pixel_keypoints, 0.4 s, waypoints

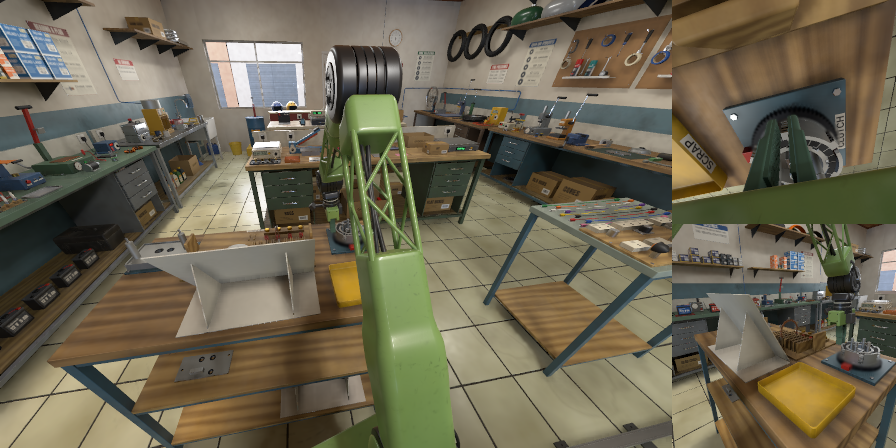R -14 33 1005, 5 84 54, -16 -53 83, 12. Base. Head -22 32. Camera 623, 0 -84 -54

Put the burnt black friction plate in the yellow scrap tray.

R494471495496508501495506490 B500500500
